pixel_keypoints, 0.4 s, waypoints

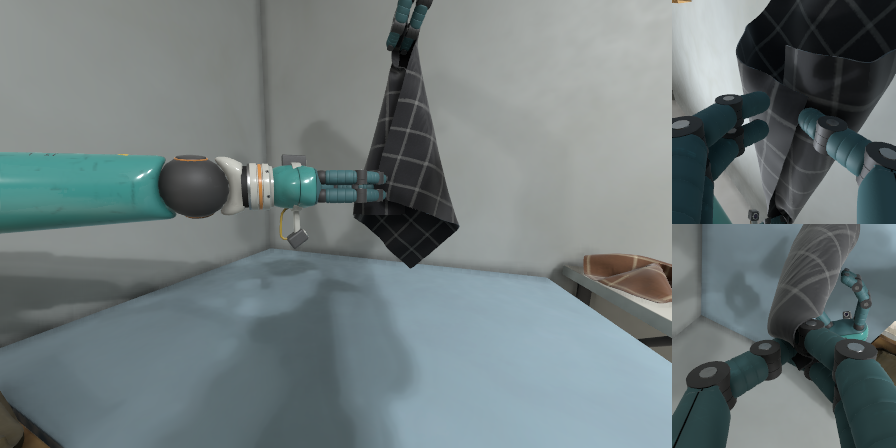R 96 -280 339, -23 88 42, 5 44 -90, 0, tips 0 2 141, 12 1 146, -12 6 149. L 53 -56 345, 94 -5 33, -34 -13 93, 21, tips 0 19 145, 12 -18 147, -12 -19 147. Base. Head -5 8. Camera 197, 0 -99 -14

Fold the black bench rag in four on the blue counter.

R594099500560227506565219494t500520486i500479487m500473484 L456443506526443511541443499t500500500i500500500m500500500 B500500500
